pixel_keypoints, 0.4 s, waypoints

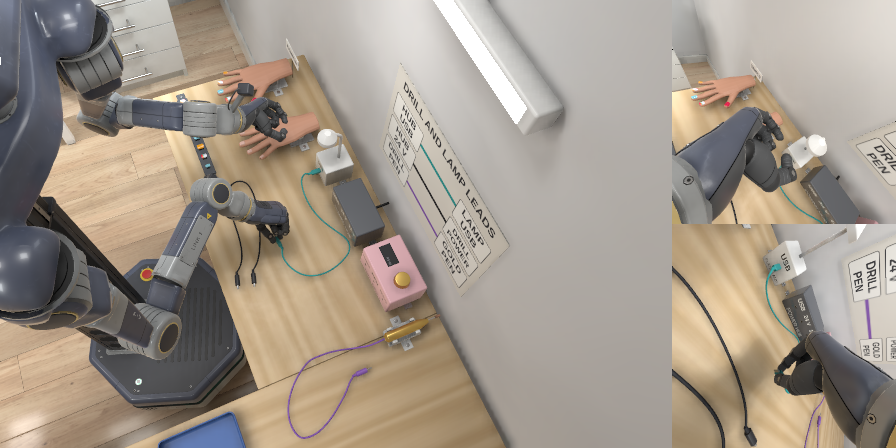R -148 31 1307, 12 73 67, 85 -43 31, 0, tips 15 39 125, 16 58 127, 6 44 68, -10 41 60, -21 40 55. L -113 -221 1246, 74 41 53, 3 77 -63, 12, tips 17 -28 107, 17 -66 107, 6 -44 75, -10 -40 66, -21 -39 60. Base. Camera 2069, 6 -41 -91

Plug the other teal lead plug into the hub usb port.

R445459490440513497449510497t501508497i501492498m500500500r499501499l501500500 L408317501t500500499i500500500m500500499r500500500l500500500 B500500500
